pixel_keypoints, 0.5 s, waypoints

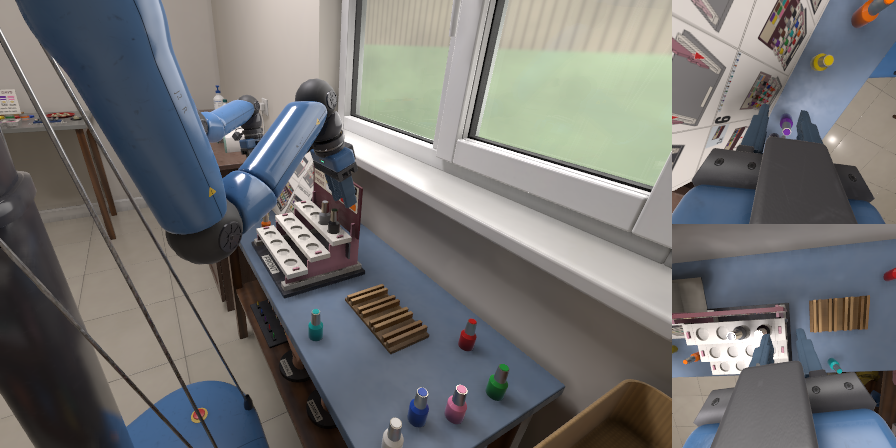R 18 -60 771, 25 75 61, 56 40 -72, 34. L -264 -181 1216, 13 93 35, -70 33 -63, 42. Base. Camera 535, 3 -89 -46

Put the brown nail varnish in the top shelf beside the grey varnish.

R514444402519507413535524409 L407372529413425527422418534 B500500500
